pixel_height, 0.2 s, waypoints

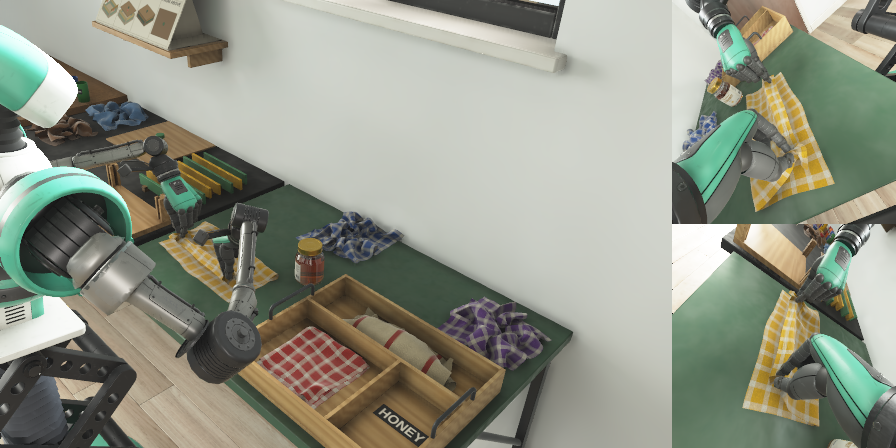R -214 845 1153, 2 100 -1, -55 2 84, 0, tips 15 41 125, 17 53 126, 7 45 63, -10 43 56, -22 42 51. L -356 843 1317, -1 100 1, -72 -1 70, 0, tips 16 -40 123, 17 -55 124, 7 -45 63, -10 -42 56, -22 -42 51. Base. Camera 888, 2 52 85, 100 -5 0

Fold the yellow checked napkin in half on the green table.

R225273042493499494500t502520492i504479491m500500500r500500500l500500500 L179233043504500504500t501487495i502512495m500500500r500500500l501501500 B500500500
